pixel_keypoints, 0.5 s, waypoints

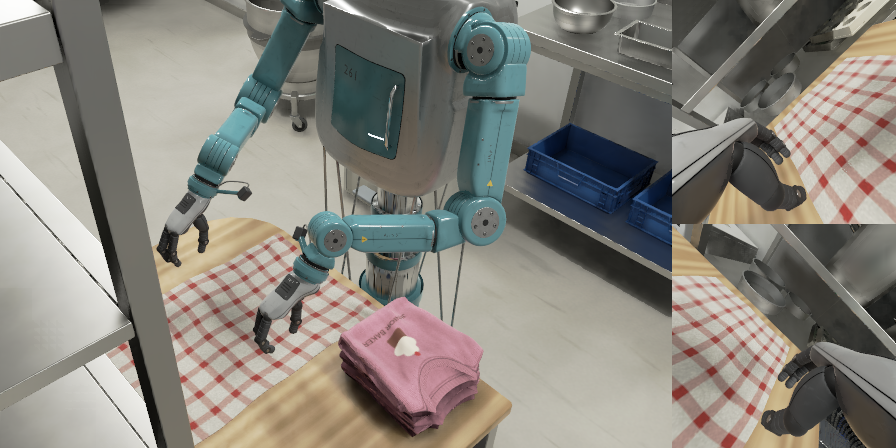R -311 63 1456, -3 79 61, -74 39 -55, 46, tips 15 16 124, 21 77 125, 4 77 125. L -103 206 1276, -2 79 61, 74 -39 54, 44, tips 15 -17 124, 21 -77 126, 4 -77 125. Base. Camera 1848, 0 -78 -62

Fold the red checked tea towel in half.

R355518535371572532348591535t500500500i500500500m500500500 L445636542458691538435714541t500500500
